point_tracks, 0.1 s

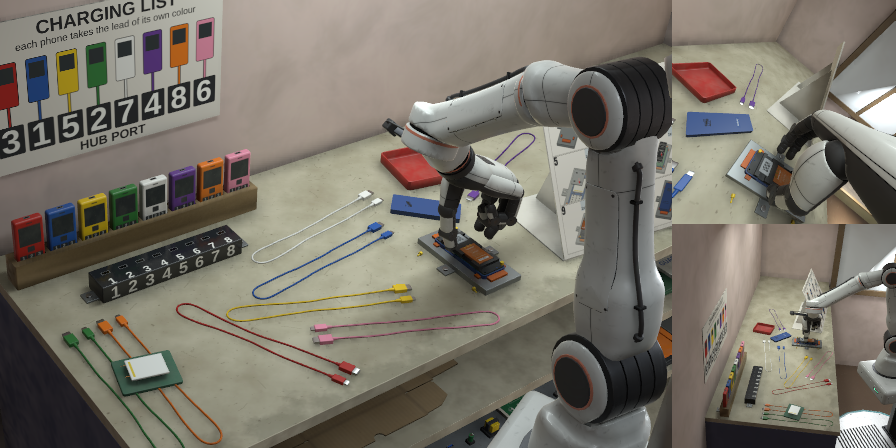R 228 15 1923, -5 81 58, 79 -32 52, 58, tips 21 27 177, 33 106 178, 9 106 178, -14 57 94, -30 55 85. Camera 1139, 8 -82 -57
0: (476.3, 173.1, 1.853)
1: (451.0, 239.1, 1.903)
2: (484.0, 224.4, 1.943)
3: (0.021, 0.027, 0.177)
4: (0.033, 0.106, 0.178)
5: (0.009, 0.106, 0.178)
6: (-0.014, 0.057, 0.094)
7: (-0.030, 0.055, 0.085)

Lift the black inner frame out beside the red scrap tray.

0: (476.4, 174.8, 1.855)
1: (450.8, 240.6, 1.905)
2: (483.8, 225.9, 1.945)
4: (0.034, 0.106, 0.178)
